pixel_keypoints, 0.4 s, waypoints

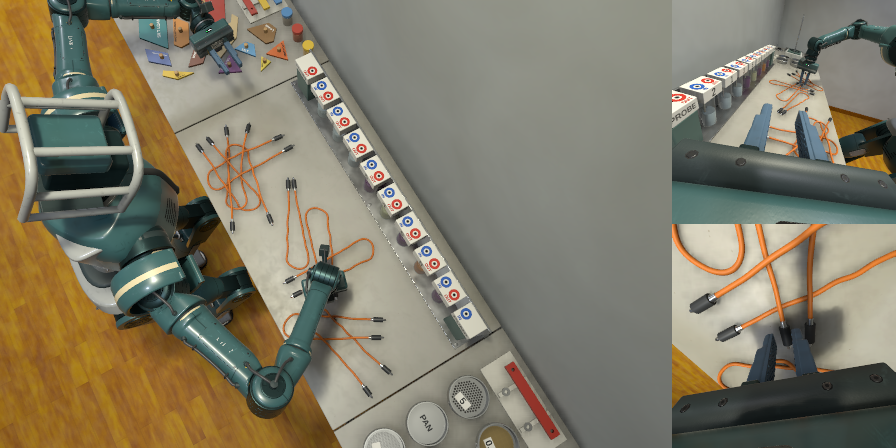R -34 186 1403, -5 30 95, 97 -22 12, 21. L -281 -428 1391, 58 81 -8, -81 56 -20, 30. Base. Camera 1429, 4 -29 -96

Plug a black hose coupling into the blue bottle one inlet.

R488589516479603515494599515 L371212500
